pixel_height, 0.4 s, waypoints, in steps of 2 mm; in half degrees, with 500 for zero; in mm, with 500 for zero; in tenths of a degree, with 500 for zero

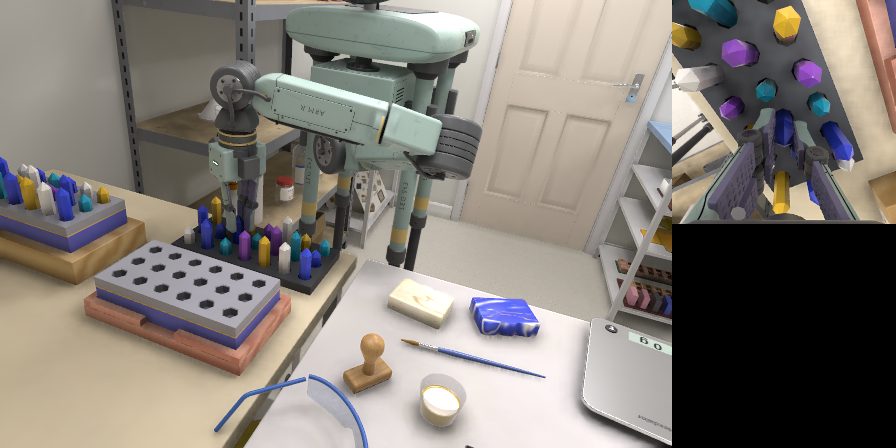R -145 407 749, 0 100 0, -76 0 -65, 17. Base. Camera 1370, 4 47 88, 100 -9 0

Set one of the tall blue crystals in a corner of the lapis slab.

R237201502499501500496 B500500500
